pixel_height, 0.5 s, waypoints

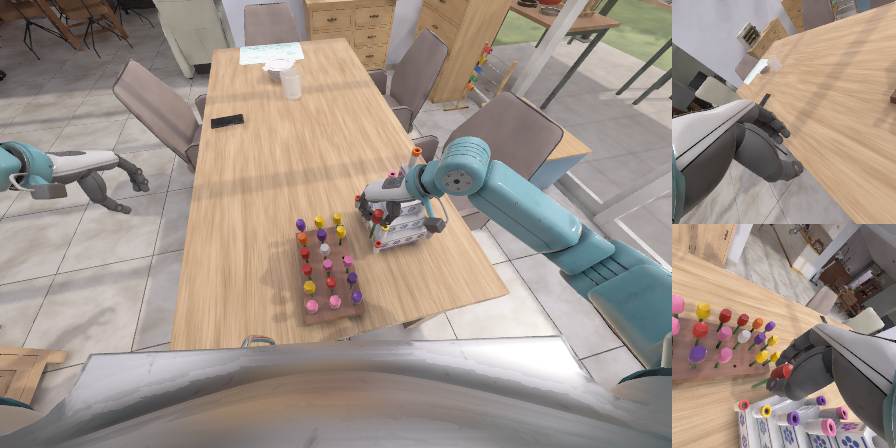R 94 436 298, 0 100 0, -87 0 49, 20, tips 17 27 125, 20 62 124, 3 62 124. L -414 353 292, 0 100 0, -7 0 -100, 41, tips 15 -19 124, 21 -75 126, 4 -75 125. Base. Head -2 57. Camera 672, 0 84 54, 100 0 0

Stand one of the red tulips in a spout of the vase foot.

R385218221500501500486t499511497i501497500m501493497 L131196319500499500501t500500500i500499500m500499500 B500500500
